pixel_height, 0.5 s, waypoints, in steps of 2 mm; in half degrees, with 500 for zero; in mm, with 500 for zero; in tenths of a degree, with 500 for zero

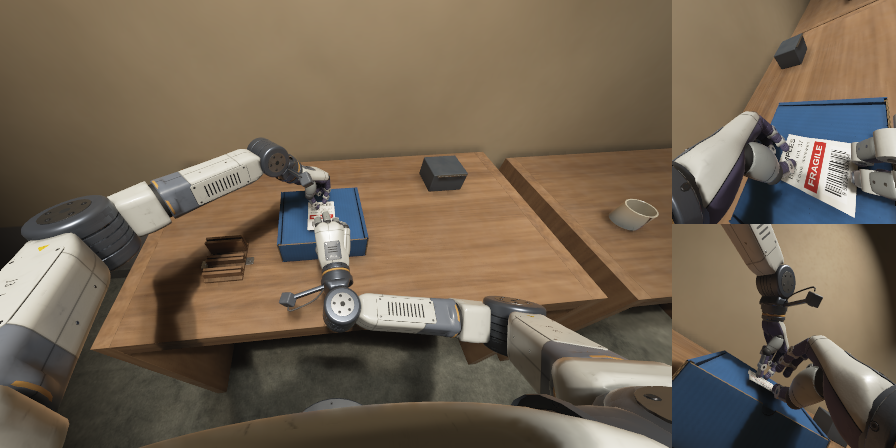R -34 476 397, -11 52 84, -7 -85 52, 16, tips 14 31 124, 23 62 125, 6 62 125, -10 40 66, -21 39 59. L -45 499 510, 10 99 -5, -70 3 -71, 5, tips 16 -32 125, 16 -61 126, 6 -44 74, -10 -40 66, -21 -39 60. Base. Camera 1378, 0 76 65, 100 0 0

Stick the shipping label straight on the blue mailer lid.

R322227452500500500501t501500500i500500500m500500500r500500500l500500499 L319203437500500500501t497501500i500499500m500500500r500500500l500499500
